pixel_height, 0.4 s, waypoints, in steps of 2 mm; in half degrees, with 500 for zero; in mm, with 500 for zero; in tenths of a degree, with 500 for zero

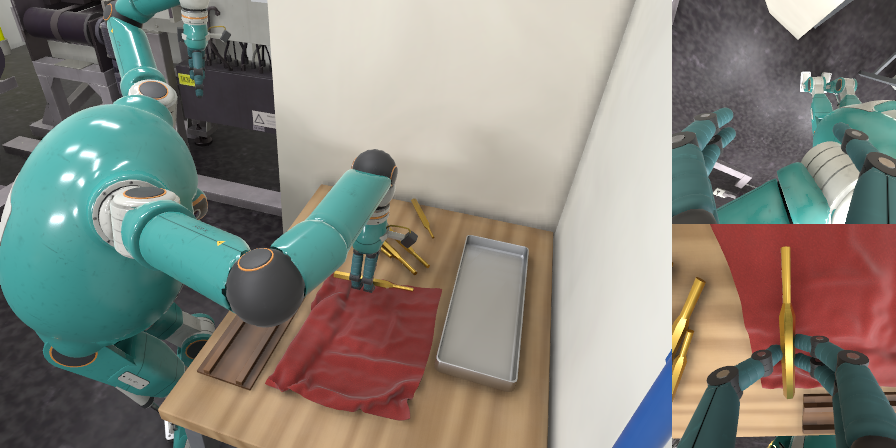R 66 653 697, 0 100 0, -33 0 -94, 8, tips 0 -9 145, 12 16 146, -12 17 146. L -344 482 1230, -9 99 -4, 25 -1 -97, 106, tips 0 62 145, 12 -61 146, -12 -61 146. Base. Camera 1583, 1 60 80, 100 -1 0

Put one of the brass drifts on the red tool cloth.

R356312463500506500492t500521488i500482493m500482493 L197082551500501500501t500501500i500501500m500499501 B500500500
